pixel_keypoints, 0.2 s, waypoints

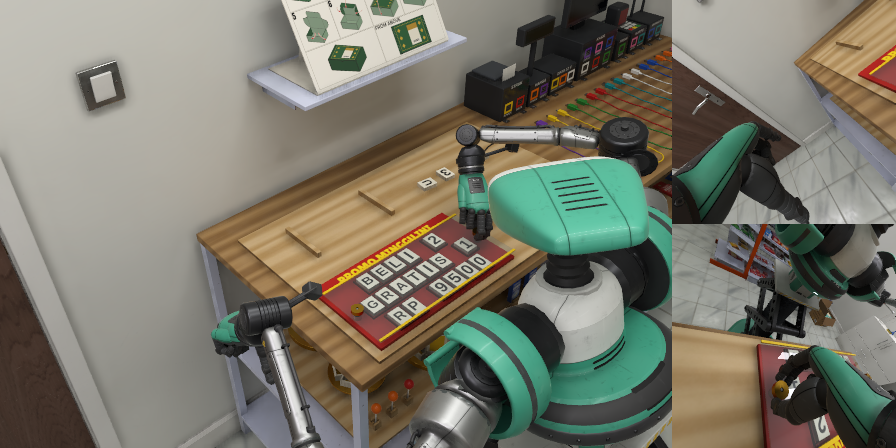R 337 13 1591, 4 79 62, 9 61 -79, 23, tips 15 28 125, 24 66 126, 6 66 126, -10 40 66, -22 39 59. L -150 237 1194, 4 79 61, 63 45 -63, 72, tips 15 12 123, 15 -106 124, 6 -44 74, -10 -40 66, -21 -39 60. Base. Camera 1898, -5 -79 -62

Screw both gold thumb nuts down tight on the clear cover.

R645445500639501496642511505t502522492i498490496m500489495r500500497l501500498 L406625500428719501402677499t500500500i500500500m500500500r500500500l500500500 B500500500
